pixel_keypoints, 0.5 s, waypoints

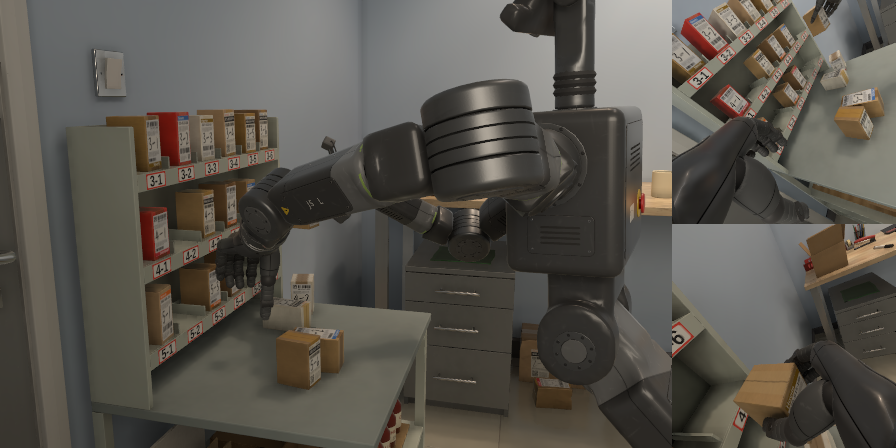R -76 -56 1551, -79 39 48, 44 -18 88, 51, tips 16 11 124, 21 77 125, 4 77 125, -12 77 121, -28 75 109. L -122 107 933, -9 91 41, 41 41 -81, 75, tips 15 -1 124, 21 -91 125, 3 -91 125, -12 -92 121, -28 -93 108. Base. Camera 1237, -1 -98 -19

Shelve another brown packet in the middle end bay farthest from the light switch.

R493408502450441503461438495t500514498i500492499m500496499r500498500l500499500 L423497500429629498410580502t501500500i500500500m500500500r500500500l500500500 B500500500
